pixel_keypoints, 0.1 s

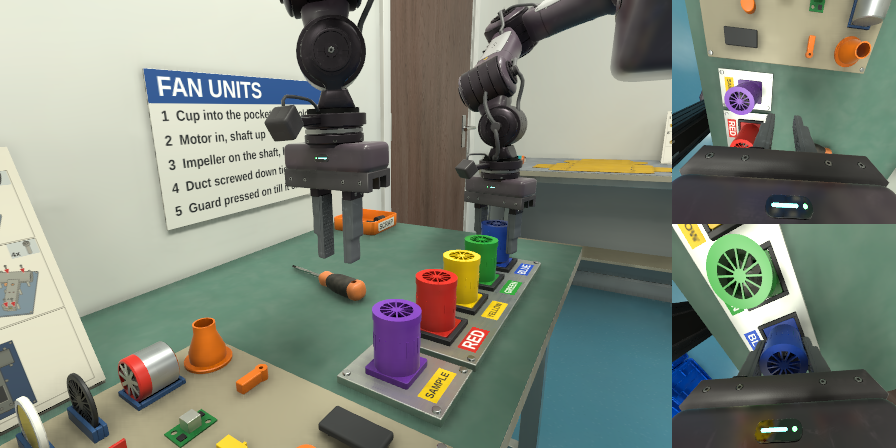R 293 35 726, 5 97 25, -59 -18 79, 50. L 3 29 460, 4 97 25, -81 -12 57, 26. Base. Camera 281, -4 -97 -25

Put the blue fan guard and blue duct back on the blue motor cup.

R661430501667535496649520506 L497379500 B500500500
